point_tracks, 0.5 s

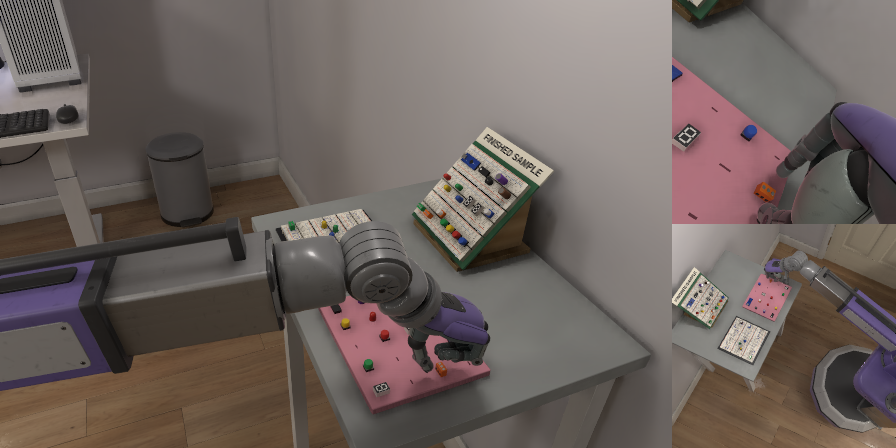R 140 176 699, 1 83 55, 94 -20 29, 10, tips 15 27 122, 15 68 123, 7 36 86, -9 32 78, -18 32 70. Camera 1379, -1 -83 -56
0: (451.8, 287.2, 0.633)
1: (431.3, 360.5, 0.695)
2: (451.7, 354.2, 0.703)
3: (0.015, 0.027, 0.122)
4: (0.015, 0.068, 0.123)
5: (0.007, 0.036, 0.086)
6: (-0.009, 0.032, 0.078)
7: (-0.018, 0.032, 0.070)

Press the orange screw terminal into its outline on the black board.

0: (451.3, 295.3, 0.639)
1: (430.8, 366.7, 0.702)
2: (451.0, 360.2, 0.711)
3: (0.015, 0.026, 0.122)
5: (0.007, 0.036, 0.087)
6: (-0.009, 0.031, 0.078)
